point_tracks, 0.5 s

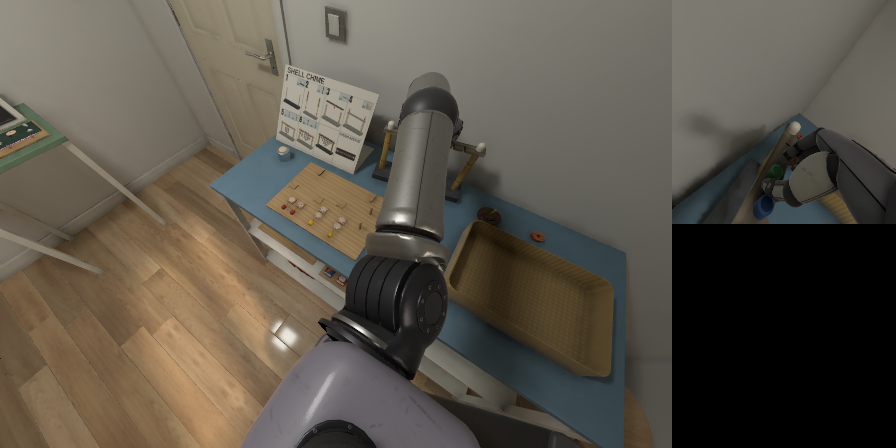R 354 -278 722, 22 27 94, 90 33 -30, 13, tips 13 21 105, 13 57 106, 6 37 60, -8 34 54. Base. Head -55 58. Camera 1490, 0 -53 -85
0: (455.5, 108.9, 0.609)
1: (439.5, 135.6, 0.727)
2: (450.2, 137.7, 0.717)
3: (0.013, 0.021, 0.105)
4: (0.013, 0.057, 0.106)
5: (0.006, 0.037, 0.060)
6: (-0.008, 0.034, 0.054)
base: (0.000, 0.000, 0.000)
head: (-0.961, 1.011)

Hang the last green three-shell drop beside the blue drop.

0: (454.7, 109.8, 0.578)
1: (439.5, 134.7, 0.696)
2: (450.6, 136.9, 0.686)
3: (0.013, 0.021, 0.104)
4: (0.013, 0.058, 0.106)
5: (0.006, 0.037, 0.062)
6: (-0.008, 0.033, 0.055)
